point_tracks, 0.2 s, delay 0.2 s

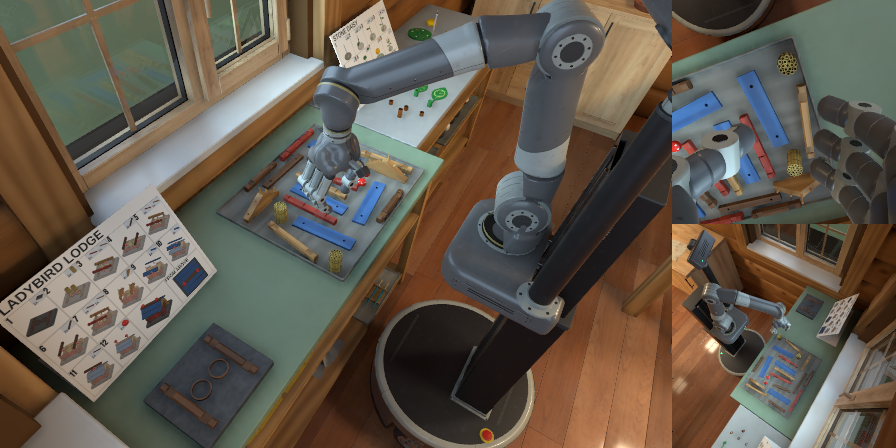R -7 -76 1052, -5 64 77, -81 43 -41, 50, tips 0 -37 176, 30 36 178, 0 36 178, -30 36 178. Base. Camera 1025, 4 -66 -75
0: (334.7, 153.9, 0.960)
1: (343.7, 185.9, 1.066)
2: (320.5, 197.3, 1.038)
3: (0.000, -0.037, 0.176)
4: (0.030, 0.036, 0.178)
5: (0.000, 0.036, 0.178)
6: (-0.030, 0.036, 0.178)
base: (0.000, 0.000, 0.000)

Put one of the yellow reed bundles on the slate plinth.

0: (302.9, 156.8, 1.052)
1: (313.2, 183.7, 1.163)
2: (289.3, 192.0, 1.140)
3: (0.000, -0.038, 0.177)
